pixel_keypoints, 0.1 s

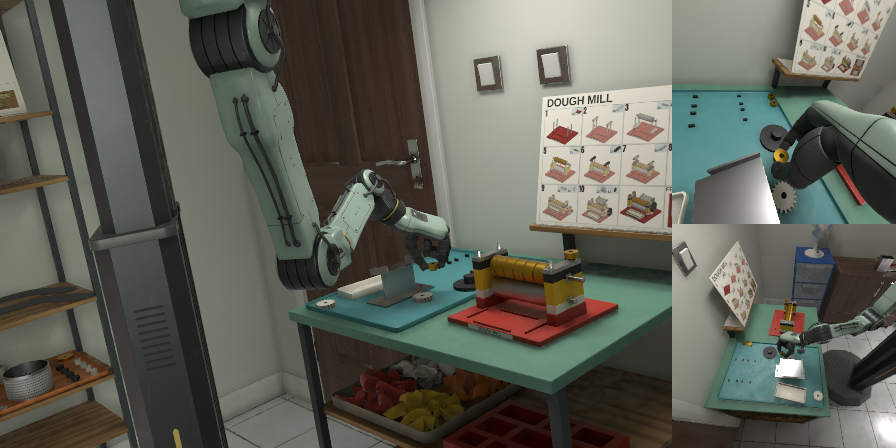R 226 91 1704, 19 85 49, 98 -16 -11, 9, tips 20 36 148, 21 76 149, 9 53 77, -13 51 68. Base. Camera 1300, -16 -97 -20

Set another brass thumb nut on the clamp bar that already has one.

R590461486592530486600528487t501514496i502488497m500500500r500500500 B500500500
